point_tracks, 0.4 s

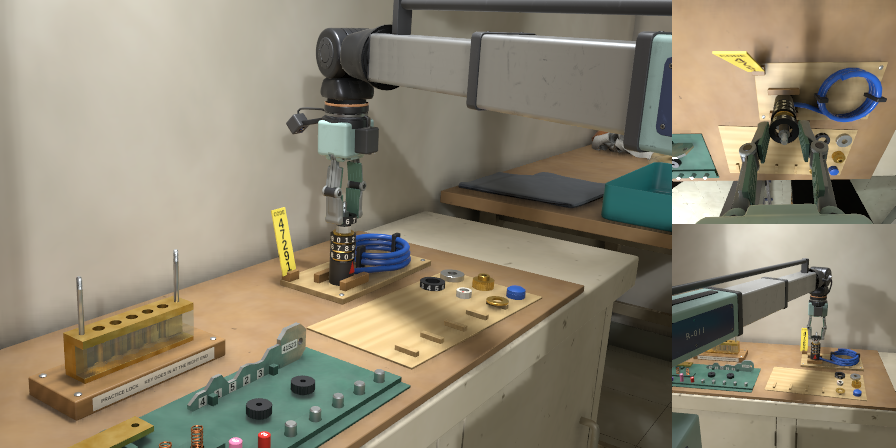R 12 -20 1164, -2 97 26, 58 -20 79, 37. Base. Camera 412, 4 -96 -27
0: (345.1, 128.5, 1.133)
1: (332.0, 213.2, 1.142)
2: (354.1, 206.0, 1.186)
base: (0.000, 0.000, 0.000)

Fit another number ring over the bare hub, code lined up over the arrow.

0: (344.9, 134.0, 1.135)
1: (333.7, 217.8, 1.148)
2: (352.0, 211.7, 1.185)
